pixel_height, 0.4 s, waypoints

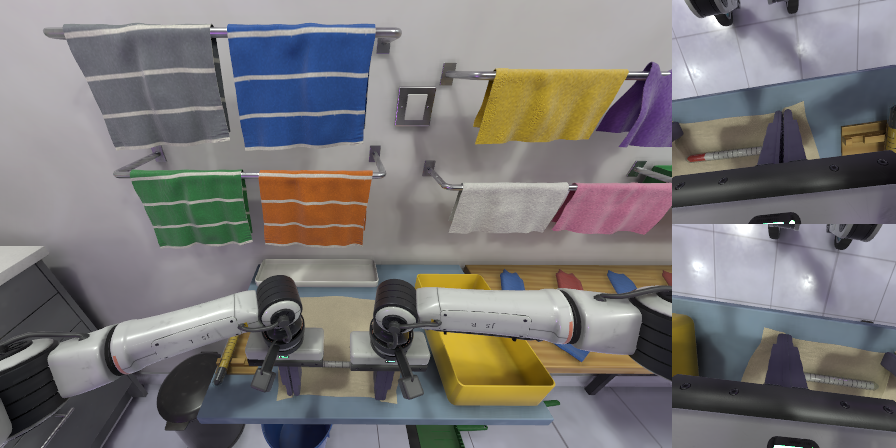R 90 559 255, 0 100 0, -100 0 1, 0. L -87 559 263, 0 100 0, -100 0 1, 2. Base. Head 0 32. Camera 572, 0 53 85, 100 0 0

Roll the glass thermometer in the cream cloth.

R379387023500499500501 L293383023501499499498 B500500500 E503501
